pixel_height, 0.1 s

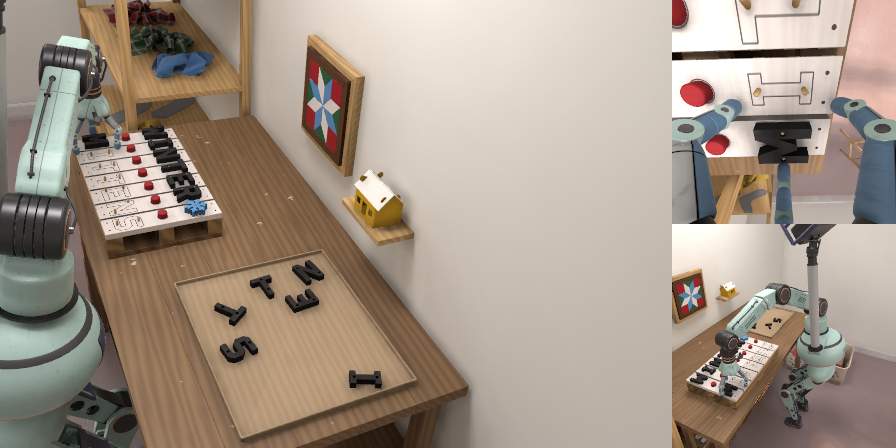R -594 983 1682, -2 100 2, -100 -2 9, 109, tips 0 -60 147, 56 32 146, -54 31 146. Base. Camera 1077, 6 58 81, 100 -9 0

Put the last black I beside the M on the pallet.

R094136110500500500498t500500500i497498500m501500500 B500500500
